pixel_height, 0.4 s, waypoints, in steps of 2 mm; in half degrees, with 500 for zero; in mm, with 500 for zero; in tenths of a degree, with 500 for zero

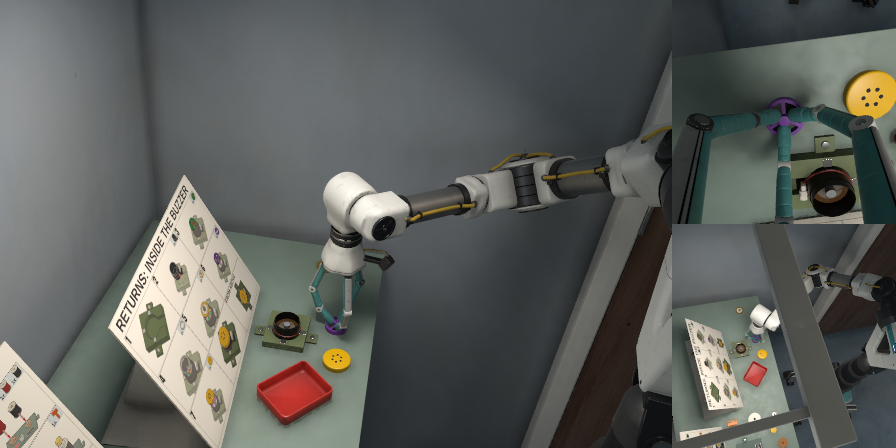R 78 931 997, 0 100 0, -71 0 -71, 8, tips 0 -10 199, 10 6 200, -9 5 199. Base. Camera 1749, 5 57 82, 100 -8 0

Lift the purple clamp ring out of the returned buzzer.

R336311421500500500505t500497500i503501500m497501500 B499500500
